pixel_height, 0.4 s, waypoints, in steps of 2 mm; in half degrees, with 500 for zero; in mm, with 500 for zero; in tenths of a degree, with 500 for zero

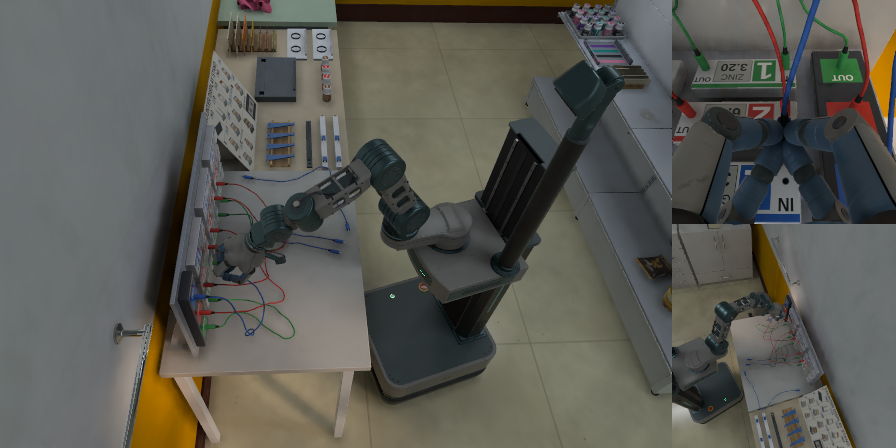R -253 1162 725, -58 81 -1, -55 -41 -73, 3, tips 0 -14 155, 13 0 156, 0 8 153, -9 0 153. Base. Camera 2189, 3 79 61, 100 -4 0

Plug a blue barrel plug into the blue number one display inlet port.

R221270514499500500497t500526482i461500467m500467472r533500472 B500500500
